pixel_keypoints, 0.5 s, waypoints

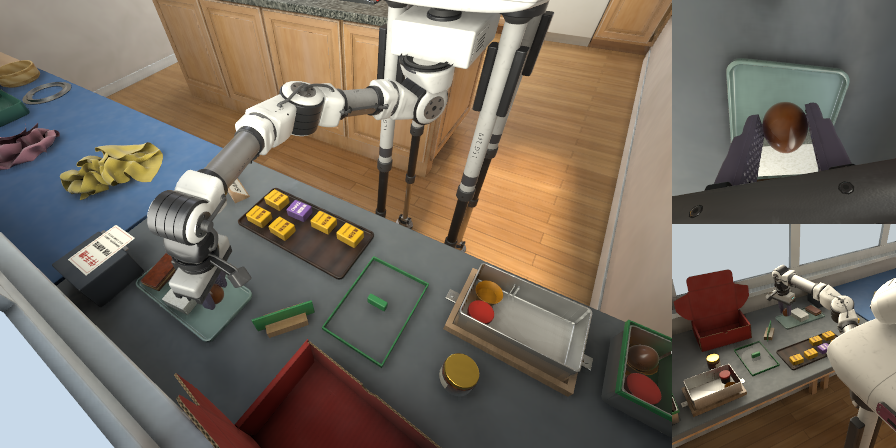R -231 131 630, -8 63 78, -25 74 -62, 38. Base. Camera 1470, -7 -65 -75

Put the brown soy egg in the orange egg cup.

R468535404480573419460604432 B500500500
